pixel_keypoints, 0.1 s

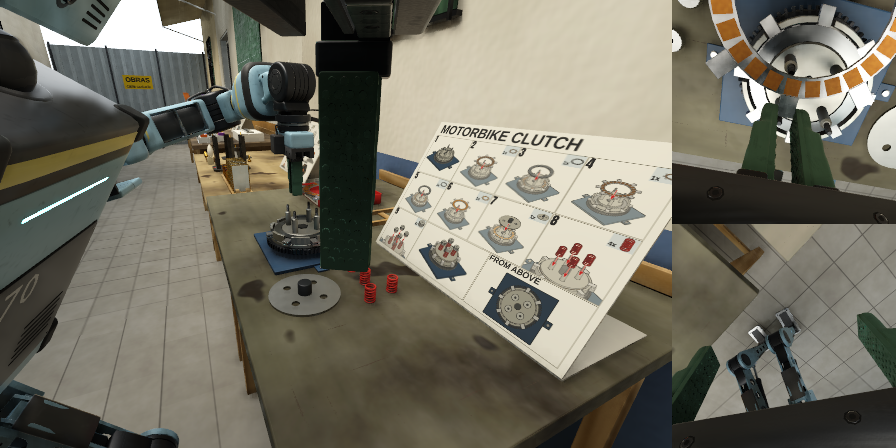R -5 28 76, -1 93 36, -14 36 -92, 110. L -87 -76 680, -1 93 37, 41 34 -84, 12. Base. Camera 307, 1 -93 -36

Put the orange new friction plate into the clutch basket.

R466026502 L437362454441454463439450449
